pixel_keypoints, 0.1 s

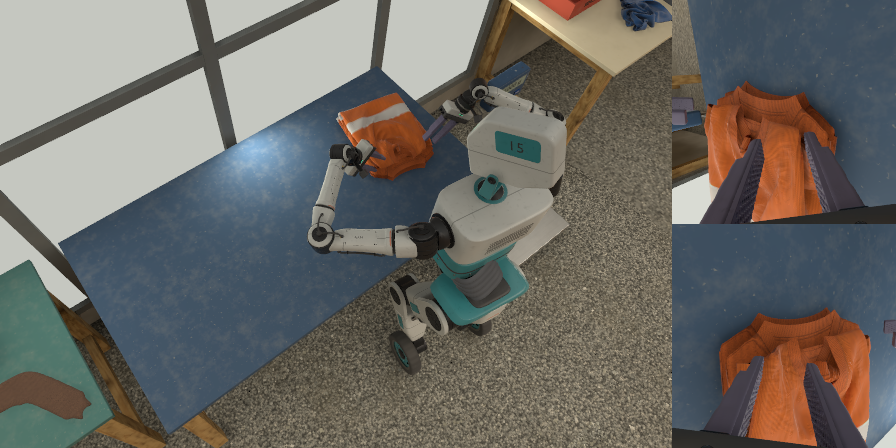R 365 -330 1997, -55 58 60, -78 -9 -63, 44. L 156 -228 1943, 54 3 84, -57 74 35, 44. Base. Camera 1684, 3 -49 -87

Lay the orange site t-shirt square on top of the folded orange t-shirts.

R610339496598373499586371501 L528397499535417499546398503 B500500500
